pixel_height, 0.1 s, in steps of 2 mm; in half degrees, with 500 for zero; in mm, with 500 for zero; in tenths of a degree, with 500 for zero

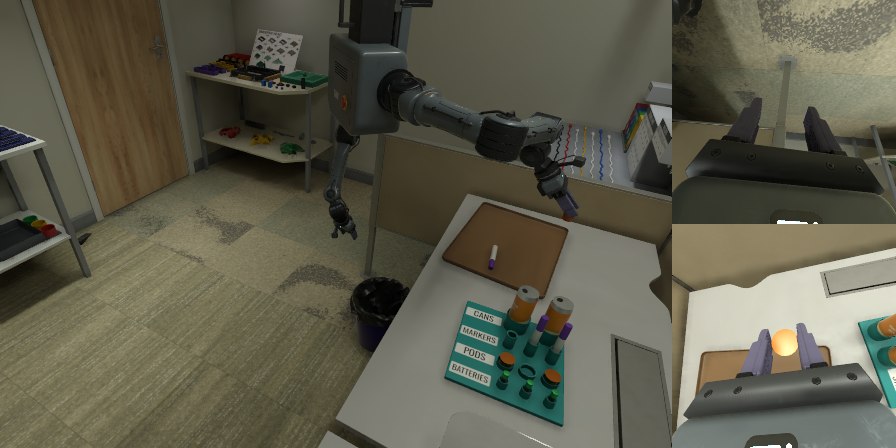R 727 593 1010, 62 71 -34, -48 0 -88, 36. L 116 1141 1624, 32 87 39, -77 0 63, 60. Base. Camera 1581, 2 56 83, 100 -4 0

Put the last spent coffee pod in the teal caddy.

R571217495499500500497 L348233220500500500500 B500500500
